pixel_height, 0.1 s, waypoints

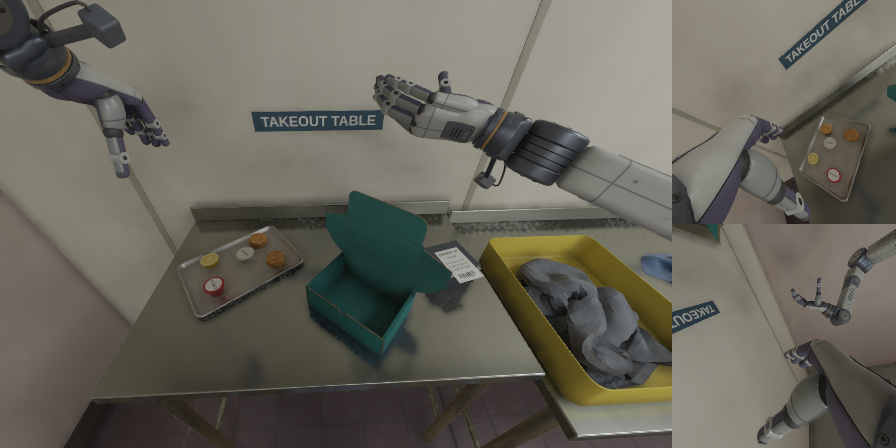R 128 96 481, -32 -44 84, -95 17 -27, 96, tips 15 -12 123, 21 106 124, 4 106 125, -13 107 122, -28 104 102. L -318 179 401, 0 100 0, 4 0 -100, 96, tips 15 12 123, 21 -106 124, 4 -106 125, -13 -107 122, -28 -104 102. Camera 615, 0 64 77, 100 0 0

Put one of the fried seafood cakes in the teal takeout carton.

R416099495430522532500t500500500r500500500 L142152437
